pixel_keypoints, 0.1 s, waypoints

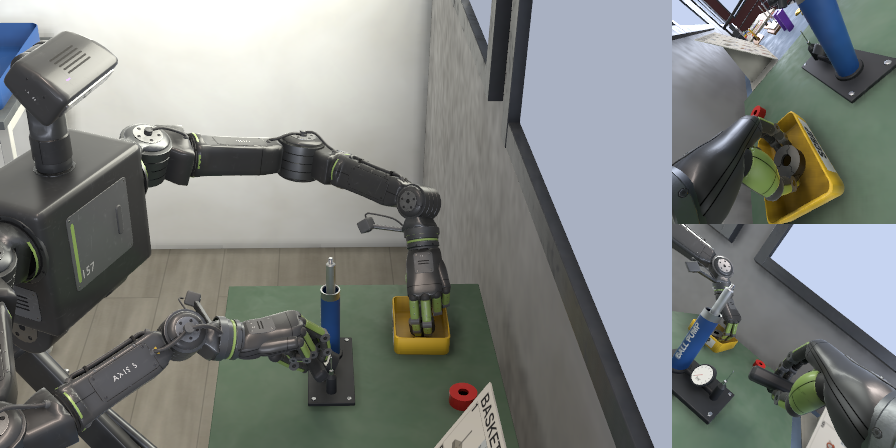R -39 211 1550, 55 61 56, 79 -61 -11, 17, tips 15 30 124, 24 60 126, 6 62 125, -10 43 56, -22 42 50. L 159 182 1824, 13 87 48, 3 -48 88, 39, tips 14 -16 124, 24 -70 126, 6 -69 125, -10 -43 56, -22 -42 51. Base. Camera 1128, 0 -86 -52

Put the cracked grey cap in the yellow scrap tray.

R429635499468705499479693500t502522492i498488496m499491496r500500500l501500500 L579564501584637497585657504t503470493i498515496m500513495r500500500l500500500 B500500500
